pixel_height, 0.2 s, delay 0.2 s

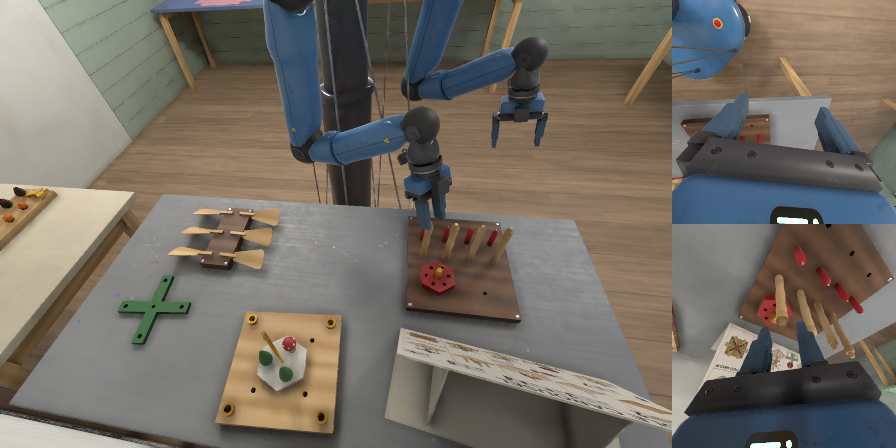R 182 562 486, 19 94 -28, 81 0 58, 37. L 459 548 744, 15 98 -13, 94 -18 -30, 94. Base. Camera 721, -6 76 65, 100 8 0

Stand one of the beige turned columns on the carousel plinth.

R430222145500500499500 L514140173 B500500500
